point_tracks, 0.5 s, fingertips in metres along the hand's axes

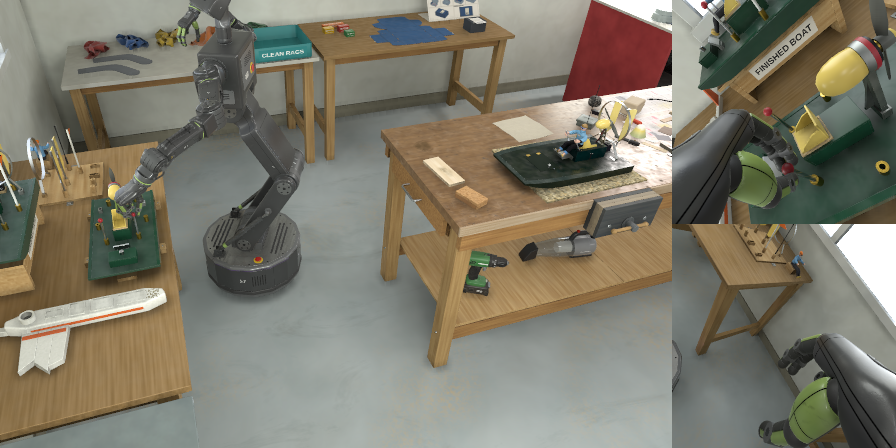R -705 -889 2613, -1 79 62, -66 46 -60, 64, tips 15 7 124, 24 86 125, 6 87 126, -10 41 66, -21 39 59. L -672 -34 1776, -1 78 63, 95 -18 25, 5, tips 14 -34 124, 24 -54 125, 7 -55 124, -10 -43 56, -22 -42 51. Base. Camera 1231, 1 -78 -62
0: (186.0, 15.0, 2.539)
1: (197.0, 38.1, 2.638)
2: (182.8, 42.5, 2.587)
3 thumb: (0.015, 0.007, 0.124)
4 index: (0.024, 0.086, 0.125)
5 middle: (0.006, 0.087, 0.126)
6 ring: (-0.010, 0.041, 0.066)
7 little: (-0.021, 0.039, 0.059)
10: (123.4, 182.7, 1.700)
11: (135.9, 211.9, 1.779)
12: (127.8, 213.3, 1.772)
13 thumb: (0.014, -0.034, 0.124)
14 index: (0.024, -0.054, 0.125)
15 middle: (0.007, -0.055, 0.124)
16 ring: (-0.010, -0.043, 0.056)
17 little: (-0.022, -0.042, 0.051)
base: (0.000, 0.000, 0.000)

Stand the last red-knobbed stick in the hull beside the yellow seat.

0: (186.0, 15.0, 2.538)
1: (197.0, 38.1, 2.637)
2: (182.7, 42.5, 2.587)
7 little: (-0.022, 0.039, 0.059)
10: (123.9, 184.2, 1.703)
11: (135.5, 213.5, 1.781)
12: (129.2, 214.6, 1.776)
13 thumb: (0.014, -0.053, 0.117)
14 index: (0.022, -0.048, 0.122)
15 middle: (0.006, -0.045, 0.119)
16 ring: (-0.010, -0.042, 0.056)
